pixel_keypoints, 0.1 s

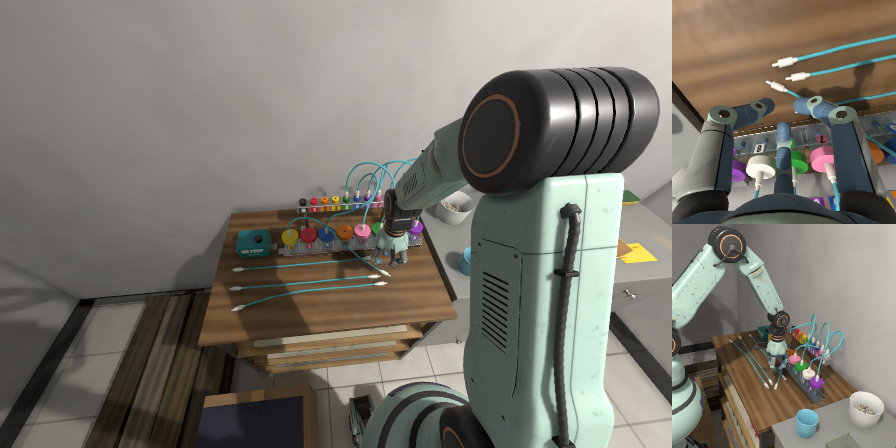R 161 111 748, 0 64 77, -80 -46 39, 27, tips 0 -21 147, 18 11 147, -19 11 147. Base. Head -6 50. Camera 1552, 0 -64 -77

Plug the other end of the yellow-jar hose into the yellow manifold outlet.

R554516504553555505543546500t500503499i497498499m503498499 B500500500
